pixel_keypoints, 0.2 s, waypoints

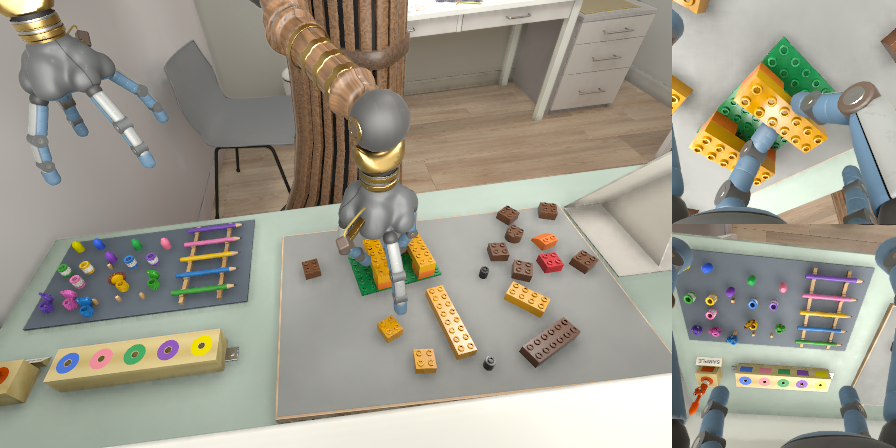R -410 -148 657, 9 70 71, 82 35 -45, 195, tips 0 -110 179, 109 0 179, 0 109 179, -109 0 179. L 80 60 683, 8 70 71, -97 23 -12, 24, tips 0 22 178, 115 0 177, 0 -22 178, -116 0 177. Base. Camera 595, -9 -70 -71

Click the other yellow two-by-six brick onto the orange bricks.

R236280499246357499310401500 L541484515534553515548547513t500475485i500500500m500535476r500500500 B500500500
